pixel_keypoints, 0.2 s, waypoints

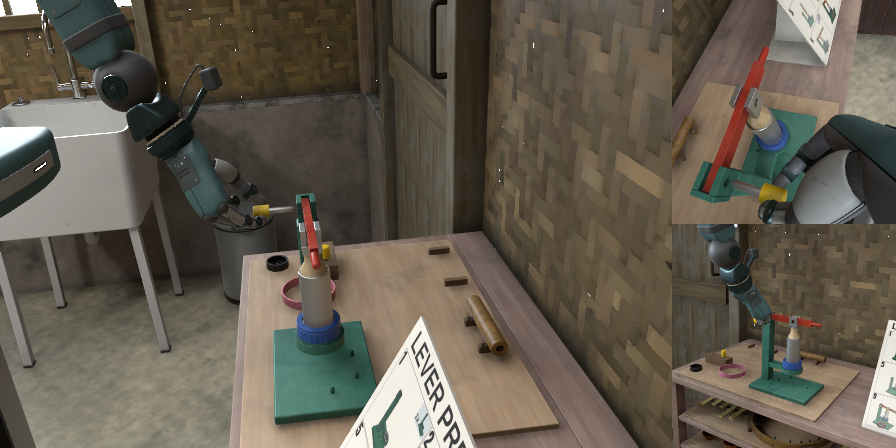R -108 -18 873, 62 31 72, 11 88 -47, 5, tips 16 32 124, 16 60 125, 7 45 63. Base. Camera 584, -7 -91 -42

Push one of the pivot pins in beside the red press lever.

R360431502426469500427488503t501509497i501492498m500499501 B500500500
